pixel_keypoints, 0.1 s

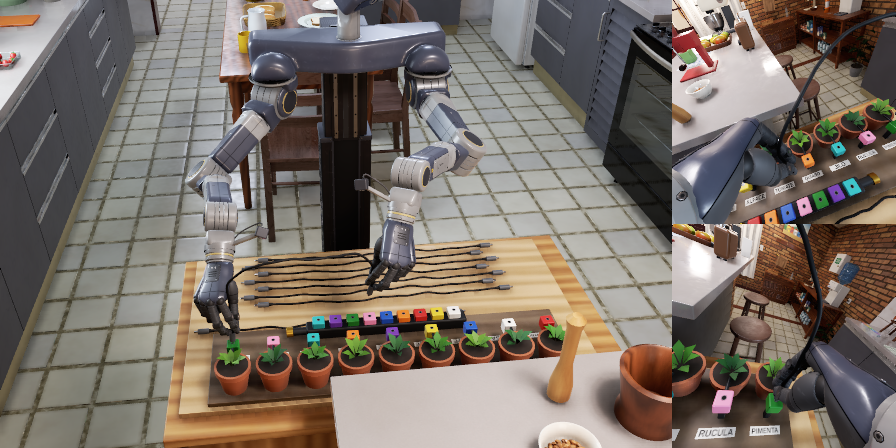R -216 216 1427, 25 92 31, -28 38 -88, 0, tips 16 39 124, 23 49 125, 6 55 125, -10 41 60, -21 40 55. L 78 119 1430, -37 76 54, -12 -61 78, 0, tips 15 -38 125, 23 -47 124, 6 -54 127, -10 -42 58, -22 -41 53. Base. Camera 1125, -2 -83 -56

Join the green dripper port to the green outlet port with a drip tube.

R381578501399651502395658502t499505498i499497499m500496498r500500500l500500500 L560520500t501489497i499502499m500507497r500500500l500500500
